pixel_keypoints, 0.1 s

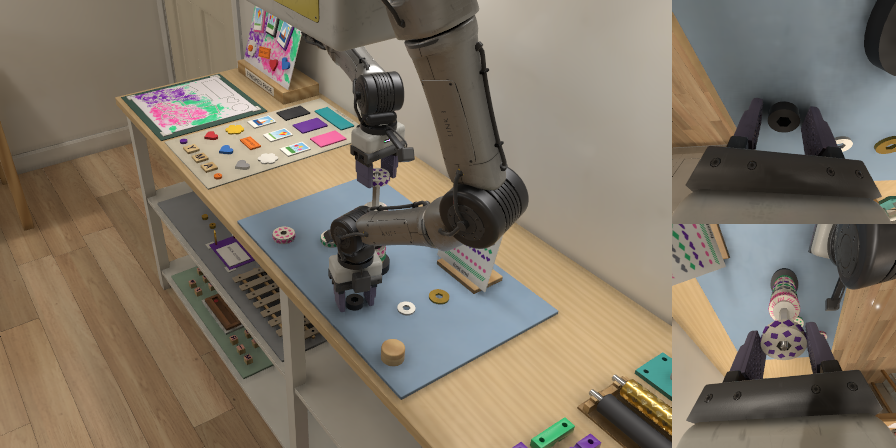R 81 -99 1330, 0 81 58, -79 36 -49, 51. L 37 151 1358, 0 81 58, 96 -17 24, 50. Camera 1737, 0 -81 -58

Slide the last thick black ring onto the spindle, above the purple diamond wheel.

R536349513551425505527441507 L518541501530607499505615502
